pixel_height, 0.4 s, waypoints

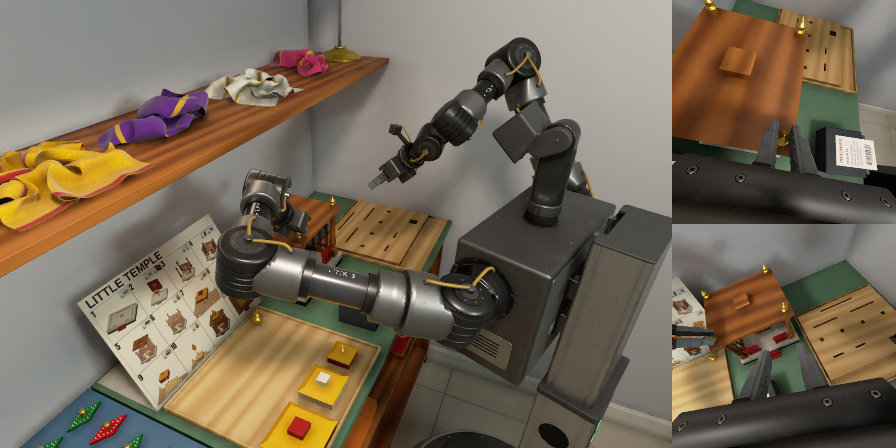R 114 535 1133, -56 71 43, 61 0 79, 34. L -99 643 1051, 28 75 60, 90 1 -43, 16. Base. Camera 884, 0 51 86, 100 0 0

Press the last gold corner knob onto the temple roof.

R376181349500501500500 L299230241500500500520 B500500500
